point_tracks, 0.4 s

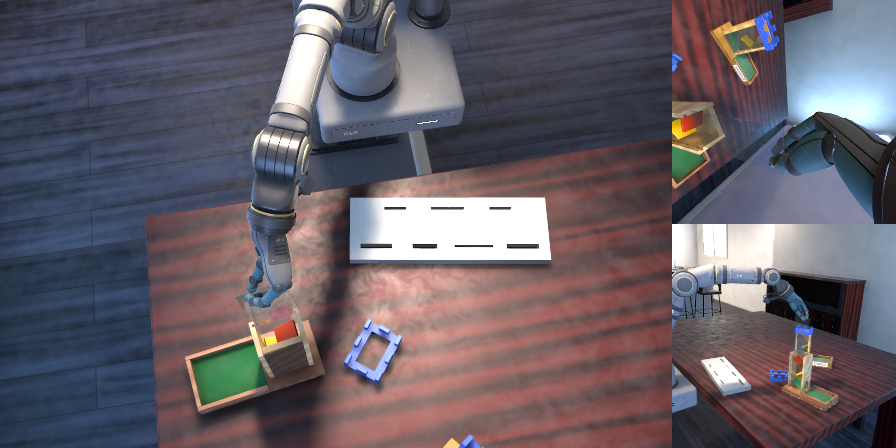R -116 97 1093, -52 53 67, 41 84 -35, 0, tips 13 33 105, 18 46 105, 4 44 106. Base. Camera 1398, -3 -39 -92
0: (294.2, 248.1, 1.012)
1: (251.2, 284.4, 1.097)
2: (256.4, 296.6, 1.090)
3: (0.013, 0.033, 0.105)
4: (0.018, 0.046, 0.105)
5: (0.004, 0.044, 0.106)
base: (0.000, 0.000, 0.000)

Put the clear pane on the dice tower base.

0: (290.7, 250.4, 1.018)
1: (248.2, 286.5, 1.103)
2: (253.4, 298.6, 1.096)
3: (0.012, 0.042, 0.102)
4: (0.018, 0.040, 0.103)
5: (0.003, 0.039, 0.104)
